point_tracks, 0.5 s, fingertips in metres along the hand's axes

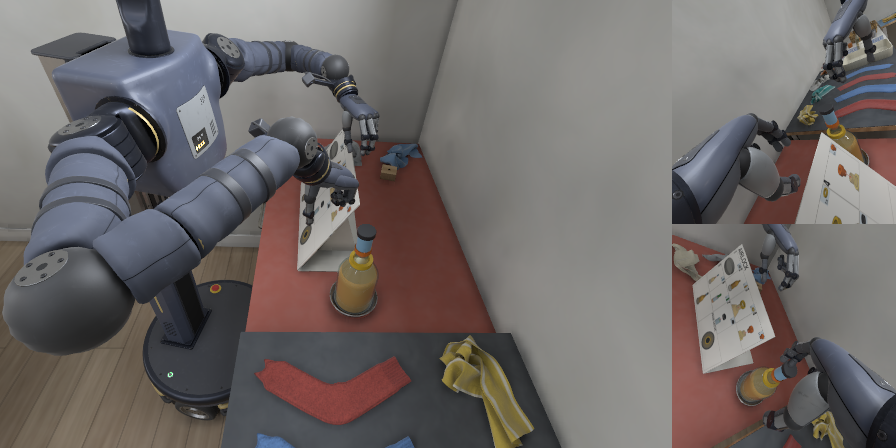R -20 -31 695, -8 72 69, 67 -47 57, 74, tips 15 2 124, 24 91 126, 7 91 126, -10 40 66, -21 39 59. L 56 -194 895, 2 94 34, -62 -25 75, 42, tips 15 -18 124, 23 -75 126, 6 -75 125, -10 -40 66, -21 -39 59. Base. Camera 1572, 8 -72 -69
0: (329.3, 156.5, 0.613)
1: (308.2, 218.3, 0.668)
2: (340.4, 197.6, 0.722)
3 thumb: (0.015, 0.002, 0.124)
4 index: (0.024, 0.091, 0.126)
5 middle: (0.007, 0.091, 0.126)
6 ring: (-0.010, 0.040, 0.066)
7 little: (-0.021, 0.039, 0.059)
10: (356.4, 98.4, 0.854)
11: (348.8, 146.7, 0.918)
12: (364.7, 148.9, 0.872)
13 thumb: (0.015, -0.018, 0.124)
14 index: (0.023, -0.075, 0.126)
15 middle: (0.006, -0.075, 0.125)
16 ring: (-0.010, -0.040, 0.066)
17 little: (-0.021, -0.039, 0.059)
base: (0.000, 0.000, 0.000)

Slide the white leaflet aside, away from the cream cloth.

0: (329.4, 156.5, 0.613)
1: (308.2, 218.4, 0.668)
2: (340.5, 197.7, 0.722)
7 little: (-0.021, 0.039, 0.060)
10: (360.4, 95.0, 0.855)
11: (348.0, 141.3, 0.926)
12: (367.5, 145.5, 0.893)
16 ring: (-0.010, -0.041, 0.065)
